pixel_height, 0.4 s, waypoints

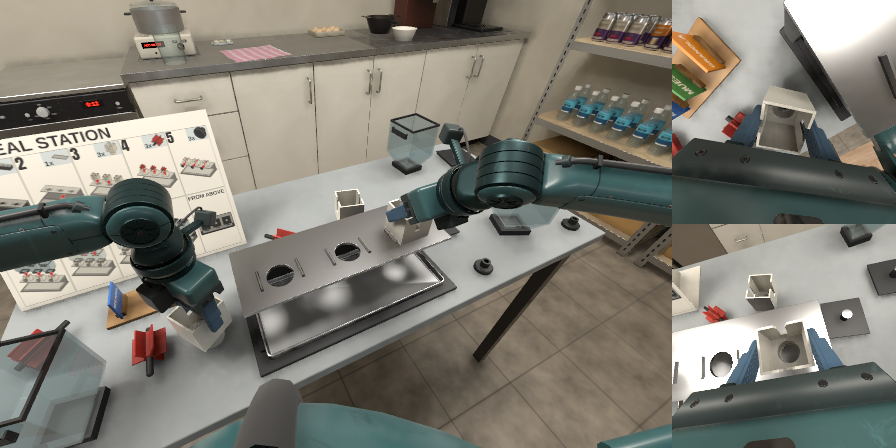R 133 326 400, -28 74 61, 90 0 43, 62. L -217 409 240, -1 100 0, 89 0 -46, 56. Base. Camera 483, 0 67 74, 100 0 0

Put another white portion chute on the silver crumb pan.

R410199179500500500512 L180263191499525500495
